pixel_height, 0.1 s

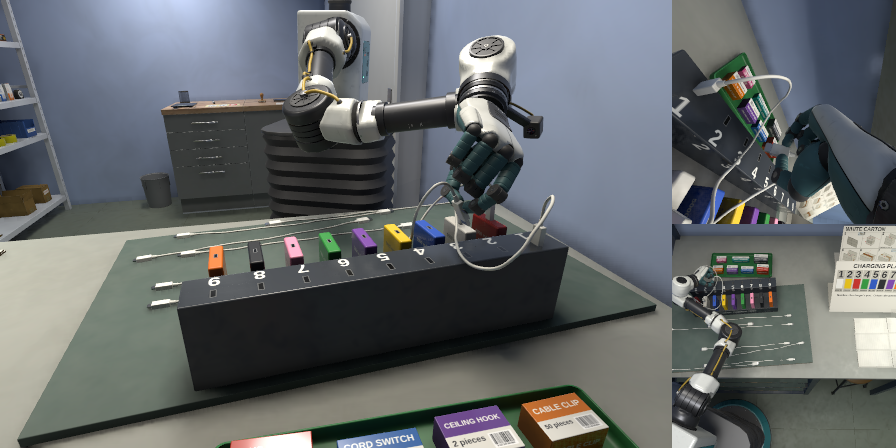R 138 169 435, -55 80 -25, 24 -13 -96, 4, tips 18 33 107, 19 60 109, 6 45 63, -10 43 56, -22 42 51. Base. Camera 347, -1 39 92, 100 2 0

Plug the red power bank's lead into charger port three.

R457219168499498510496t503523484i505477483m500500500r500500500l500500500 B500500500
